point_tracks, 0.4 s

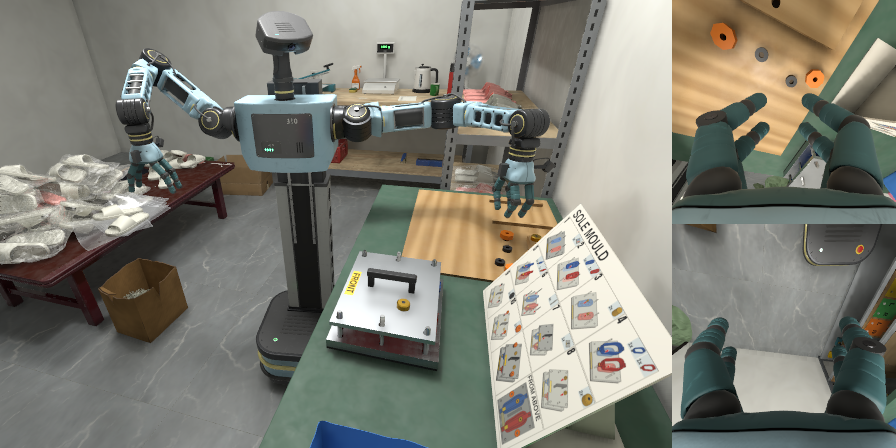R -547 -114 1090, 3 88 48, 99 3 -12, 112, tips 19 -66 131, 19 66 131, -19 66 131, -19 -66 131. L 459 -41 953, 0 90 43, 9 43 -90, 35, tips 19 26 131, 19 -26 131, -19 -25 131, -19 25 131. Base. Camera 603, -3 -88 -48
0: (142.8, 146.5, 1.033)
1: (134.1, 184.8, 1.099)
2: (174.6, 185.7, 1.082)
3: (0.019, -0.066, 0.131)
4: (0.019, 0.066, 0.131)
5: (-0.019, 0.066, 0.131)
6: (-0.019, -0.066, 0.131)
10: (518.4, 163.4, 0.901)
11: (514.1, 211.8, 0.928)
12: (503.2, 203.6, 0.978)
13: (0.019, 0.026, 0.131)
14: (0.019, -0.026, 0.131)
15: (-0.019, -0.025, 0.131)
16: (-0.019, 0.025, 0.131)
base: (0.000, 0.000, 0.000)

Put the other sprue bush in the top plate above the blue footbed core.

0: (142.9, 146.4, 1.033)
1: (134.2, 184.7, 1.099)
2: (174.7, 185.6, 1.082)
10: (542.7, 171.4, 0.973)
11: (534.6, 215.6, 1.006)
12: (530.4, 207.1, 1.054)
16: (-0.019, 0.025, 0.130)
